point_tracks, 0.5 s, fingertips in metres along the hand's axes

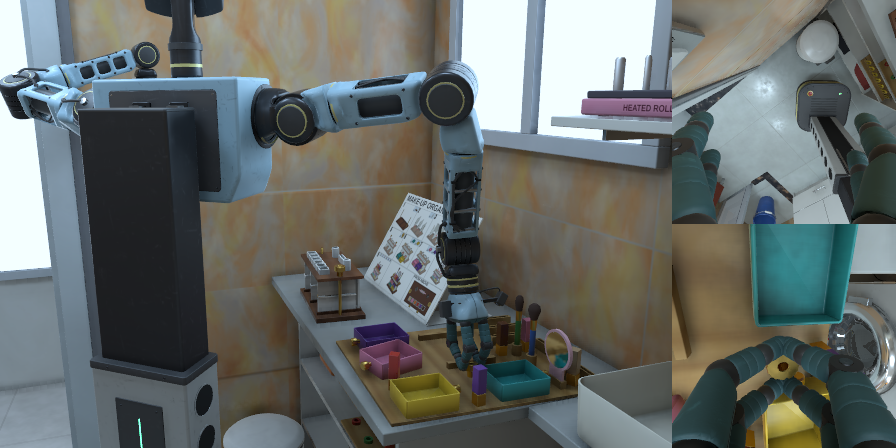R 259 265 1133, 10 99 -2, 28 -5 -96, 0, tips 19 -3 130, 19 3 130, -19 2 130, -19 -4 130. L -494 -221 1577, 1 98 21, 93 7 -35, 112, tips 19 66 131, 19 -66 131, -19 -66 131, -19 66 131. Base. Camera 568, -1 -98 -21
0: (463.5, 298.4, 1.136)
1: (467.4, 359.9, 1.143)
2: (472.6, 361.7, 1.123)
3 thumb: (0.019, -0.003, 0.130)
4 index: (0.019, 0.003, 0.130)
5 middle: (-0.019, 0.002, 0.130)
6 ring: (-0.019, -0.004, 0.130)
10: (146.8, 94.4, 1.551)
11: (170.7, 140.8, 1.554)
12: (130.2, 139.8, 1.600)
13 thumb: (0.019, 0.066, 0.131)
14 index: (0.019, -0.066, 0.131)
15 middle: (-0.019, -0.066, 0.131)
16 ring: (-0.019, 0.066, 0.131)
base: (0.000, 0.000, 0.000)

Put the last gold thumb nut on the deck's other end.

0: (423.1, 260.9, 1.230)
1: (430.6, 316.8, 1.243)
2: (438.5, 316.7, 1.229)
3 thumb: (0.018, 0.004, 0.127)
4 index: (0.019, -0.008, 0.125)
5 middle: (-0.019, -0.008, 0.125)
6 ring: (-0.019, 0.007, 0.125)
10: (146.6, 94.4, 1.551)
11: (170.7, 140.8, 1.554)
12: (130.1, 139.9, 1.600)
